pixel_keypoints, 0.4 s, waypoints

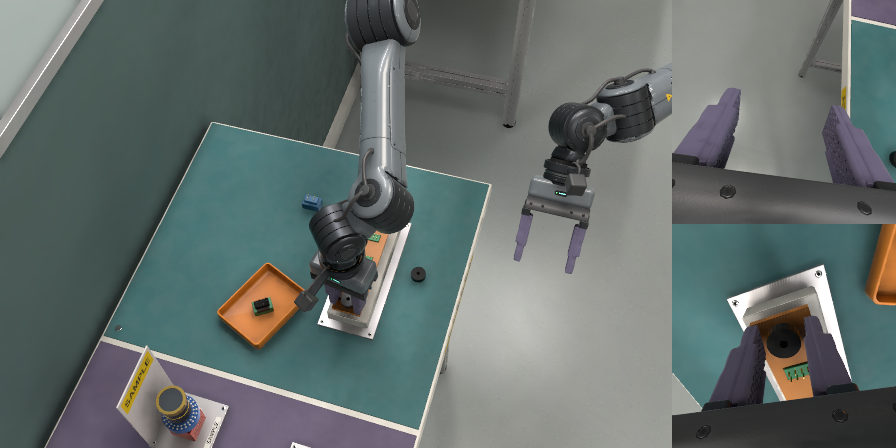R 19 124 1375, 8 53 84, -88 -36 30, 34. L 325 54 1298, -19 96 20, -94 -24 23, 68. Base. Camera 1302, -8 -53 -85

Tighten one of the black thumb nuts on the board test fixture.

R505556499527608503494610494 L724439500 B500500500
